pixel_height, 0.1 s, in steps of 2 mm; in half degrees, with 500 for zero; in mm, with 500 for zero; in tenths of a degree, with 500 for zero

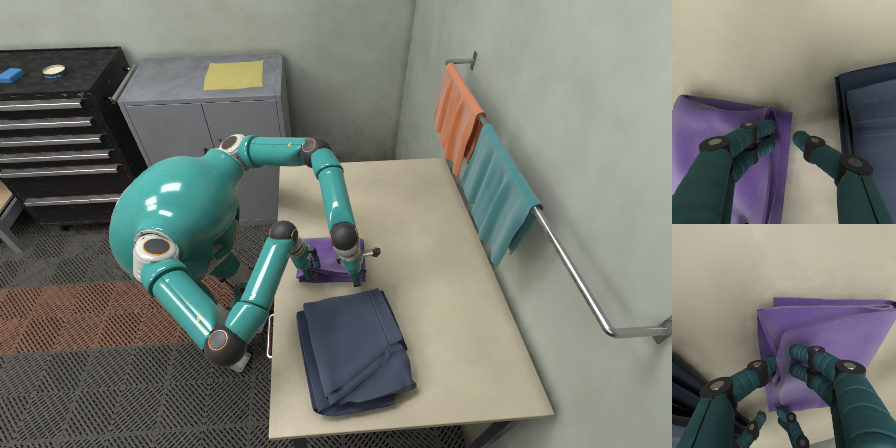R -71 961 685, 29 94 19, -8 -18 98, 9, tips 0 -13 144, 12 14 146, -12 13 146. L 62 962 668, 18 97 18, 8 17 -98, 18, tips 0 18 145, 12 -17 147, -12 -17 147. Base. Camera 1802, 0 74 67, 100 0 0

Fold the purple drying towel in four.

R313271422500500500501t500499501i500500500m500501501 L357275421500500500501t500501500i500499500m500499500 B500500500
